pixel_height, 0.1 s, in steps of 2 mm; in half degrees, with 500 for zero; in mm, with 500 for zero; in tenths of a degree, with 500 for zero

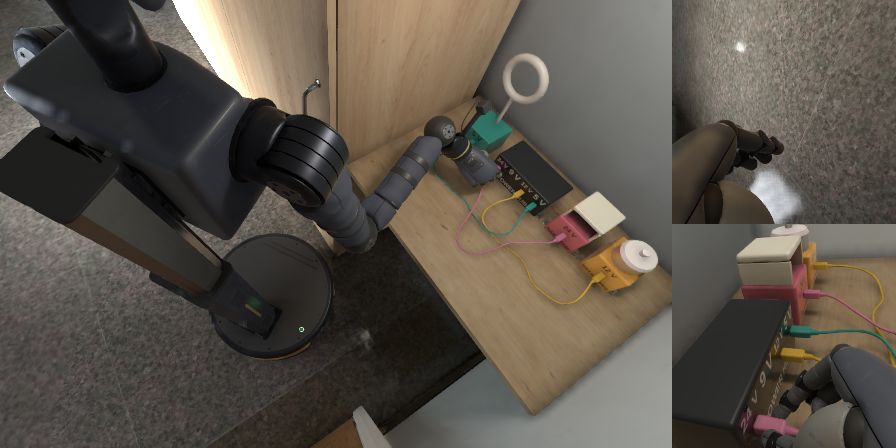R 421 762 495, 60 73 33, 48 0 -88, 1, tips 18 37 124, 17 60 125, 7 45 62, -10 43 56, -22 41 51. L -475 1008 536, -37 77 -51, 43 -35 -83, 96, tips 15 12 123, 21 -106 124, 4 -106 125, -13 -107 122, -28 -104 102. Base. Camera 1648, 0 92 40, 100 0 0

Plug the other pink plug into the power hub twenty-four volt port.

R492169443500500500499t501505499i500494499m500500500r500501499l500500500 L197199320 B500500500
